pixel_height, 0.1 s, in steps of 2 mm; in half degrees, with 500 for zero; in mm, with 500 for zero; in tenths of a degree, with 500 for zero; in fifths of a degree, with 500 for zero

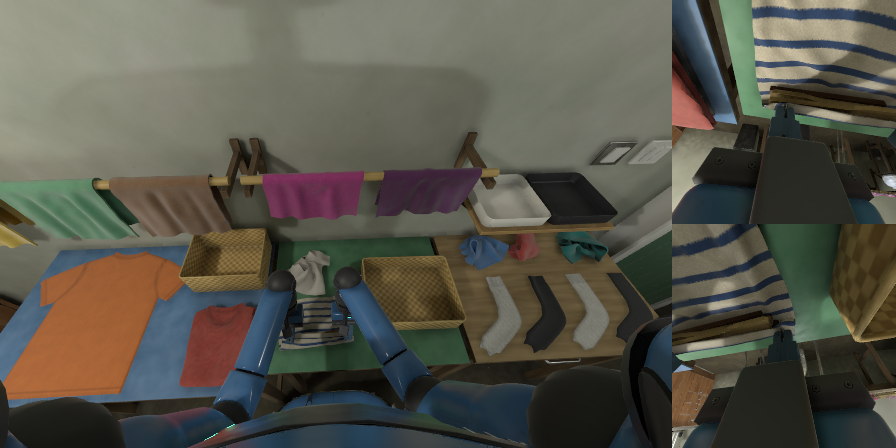R 37 851 232, 2 93 -37, 100 -1 5, 2. L -143 851 223, 2 93 -37, 100 0 5, 2. Base. Head -3 52. Camera 1684, 0 78 62, 100 0 0

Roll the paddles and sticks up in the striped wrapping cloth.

R347333417500500500520 L289337416500500500520 B500500500
